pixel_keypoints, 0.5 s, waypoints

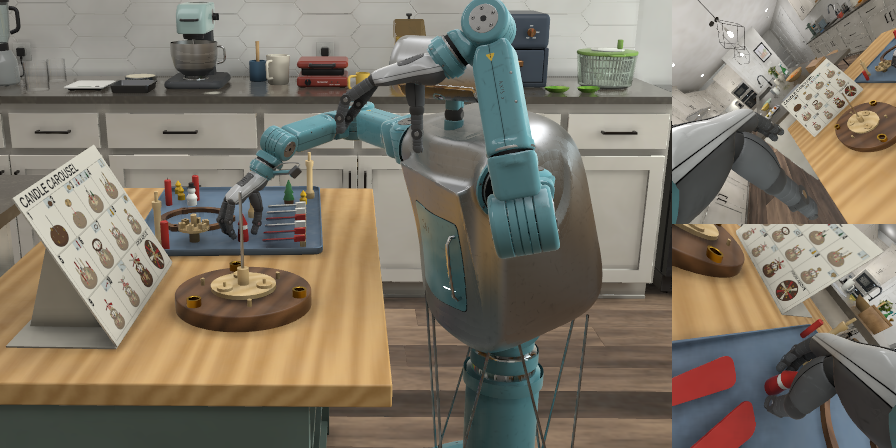R -217 16 1971, 0 95 30, -88 15 -46, 39, tips 15 20 124, 23 74 126, 7 74 125. L 67 -135 1265, -25 91 32, 96 28 -4, 96, tips 15 12 123, 21 -106 124, 4 -106 125. Base. Camera 626, 0 -96 -30

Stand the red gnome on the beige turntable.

R405435500415507498398511502t500507500i500491499m500492500 L566249500 B500500500
